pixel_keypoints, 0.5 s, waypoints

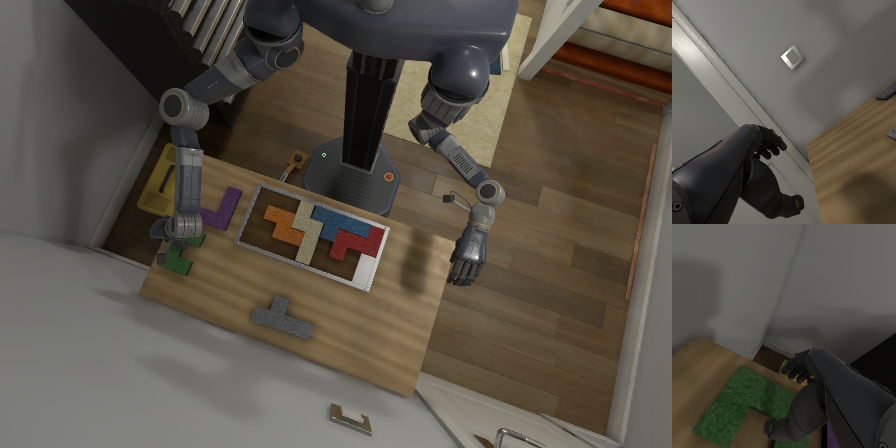R -532 61 1100, -9 41 91, -93 -35 7, 68, tips 15 5 124, 21 88 126, 4 88 125, -12 88 122, -28 89 109. L 336 131 980, -19 72 67, 27 -62 74, 68, tips 15 -6 124, 21 -88 126, 4 -88 125, -13 -89 121, -28 -91 108. Base. Camera 1956, 1 -20 -98

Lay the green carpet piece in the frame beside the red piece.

R326506524349534522330522521t500509500i500494500m500490500r500490500l500496500 L633524500615549503614585497t500500500i500500500m500500500r500500500l500500500 B500500500
